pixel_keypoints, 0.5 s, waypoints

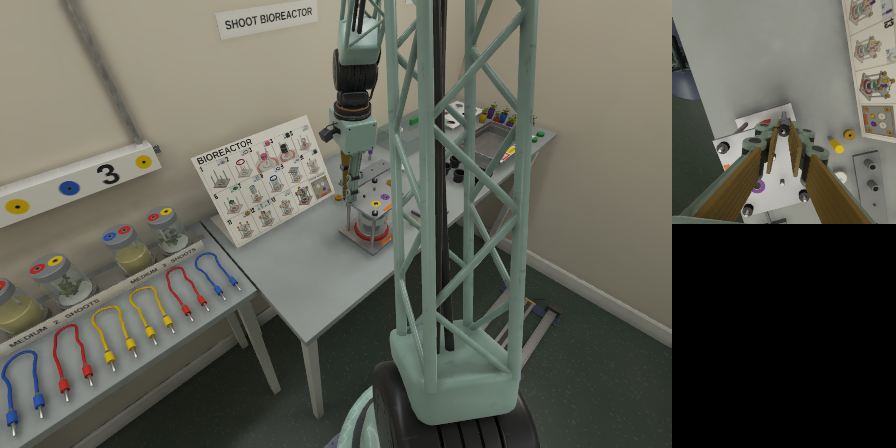R 39 -94 907, 0 72 69, -35 -65 67, 16. Base. Camera 738, 0 -72 -69

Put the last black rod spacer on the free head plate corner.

R514398500516458496509445505 B500500500
